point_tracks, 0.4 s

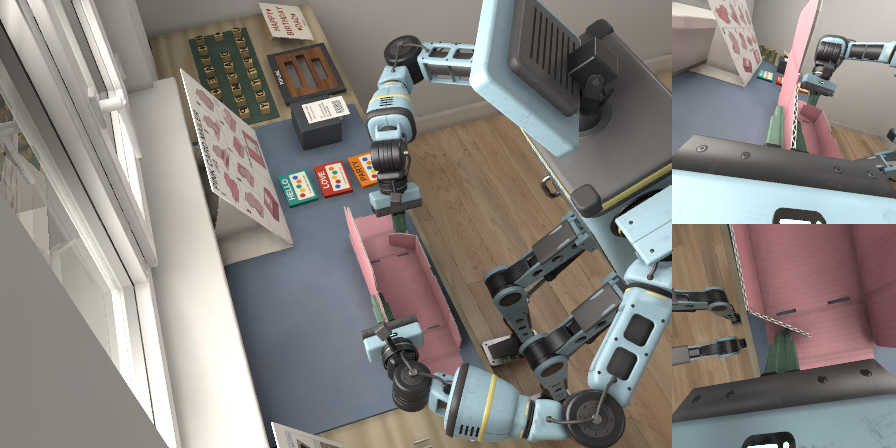R 156 29 1617, 18 89 41, -96 25 -13, 0. L 86 156 1374, -25 -66 71, 95 -30 5, 2. Base. Camera 1326, -4 -62 -79
0: (393.1, 189.3, 1.568)
1: (404.4, 234.3, 1.619)
2: (396.4, 236.4, 1.616)
10: (395.5, 347.0, 1.289)
11: (382.5, 298.4, 1.375)
12: (372.0, 301.9, 1.374)
base: (0.000, 0.000, 0.000)

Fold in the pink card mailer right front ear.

0: (395.6, 201.4, 1.544)
1: (406.7, 246.6, 1.595)
2: (398.4, 248.8, 1.593)
10: (395.6, 346.8, 1.290)
11: (382.1, 298.5, 1.376)
12: (372.6, 301.6, 1.375)
